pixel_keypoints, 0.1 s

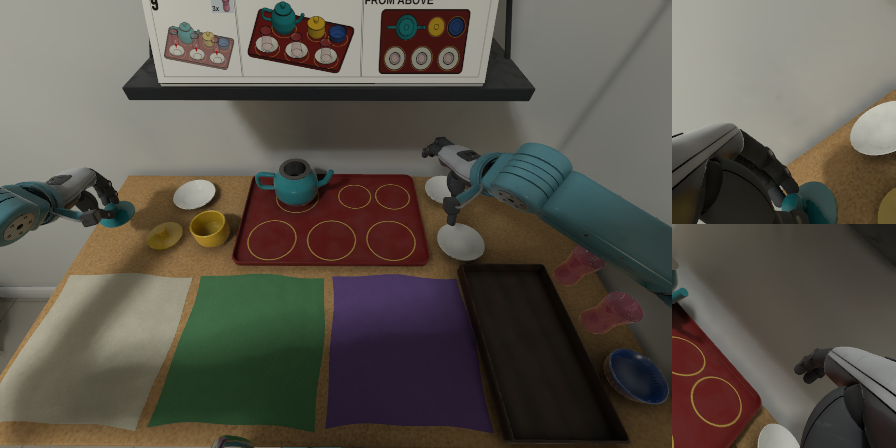R 204 -73 589, -5 40 92, -16 -91 38, 96, tips 15 -31 112, 21 124 112, 5 125 113. L -453 -34 586, -6 40 92, 22 90 -38, 14, tips 15 -33 124, 21 -62 125, 4 -62 124. Base. Head 0 52. Camera 532, 0 -61 -79

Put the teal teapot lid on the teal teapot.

Rt500500500i500501500m500500500 L232415494279472501279458491t501492497i500506498m500501500 B500500500
